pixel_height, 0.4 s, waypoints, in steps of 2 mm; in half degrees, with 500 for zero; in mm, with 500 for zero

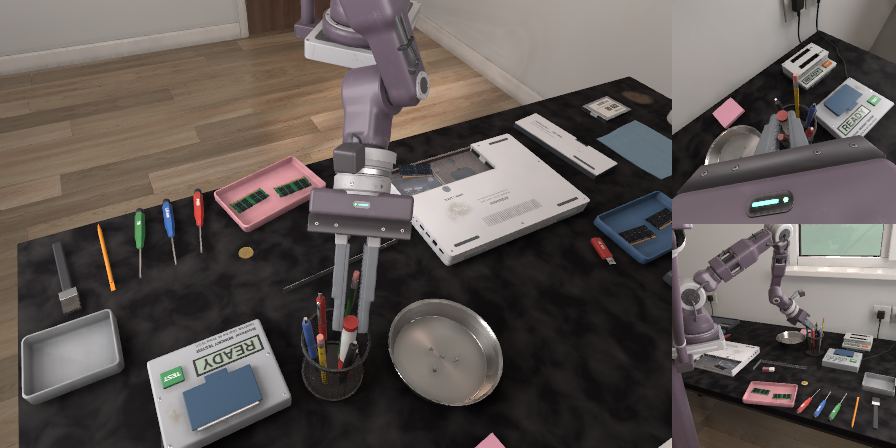R 38 427 246, -5 70 -71, -100 0 7, 16. Camera 1298, 4 74 67, 100 -5 0

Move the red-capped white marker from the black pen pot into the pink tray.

R350235504500500500485
